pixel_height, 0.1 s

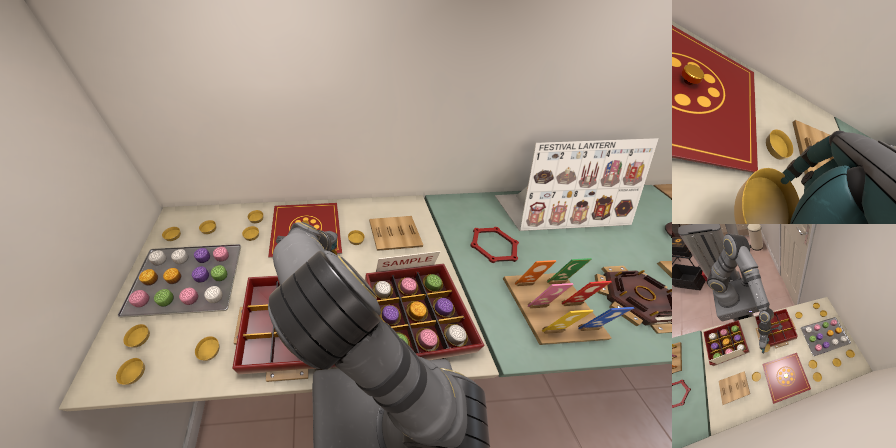R -24 629 458, 0 100 2, 54 -2 84, 35, tips 13 7 104, 13 71 105, 5 38 53. Base. Head -5 48. Camera 732, 0 74 68, 100 0 0

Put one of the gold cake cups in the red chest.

R318272092500512499485t500504500i500496500m500499503 B500500500 E499500
